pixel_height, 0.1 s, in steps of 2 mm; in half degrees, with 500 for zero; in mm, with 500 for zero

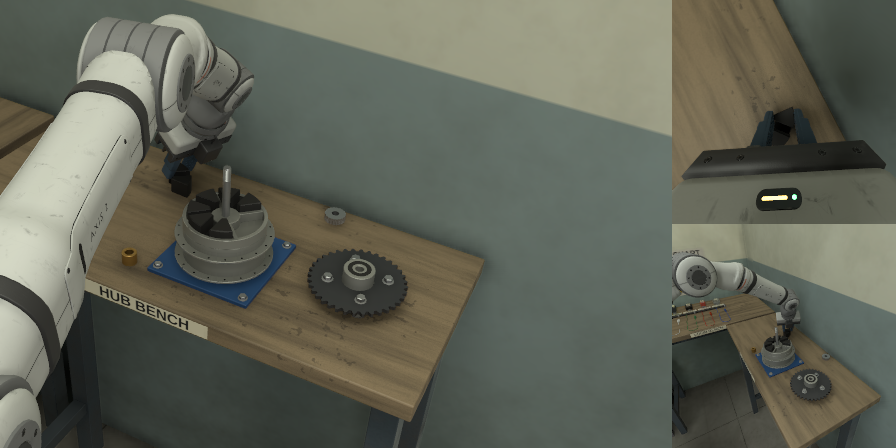R -175 730 1126, -33 88 33, 71 0 70, 28. Camera 1581, 6 59 81, 99 -11 0

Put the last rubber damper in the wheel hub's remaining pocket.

R179159432500501500494
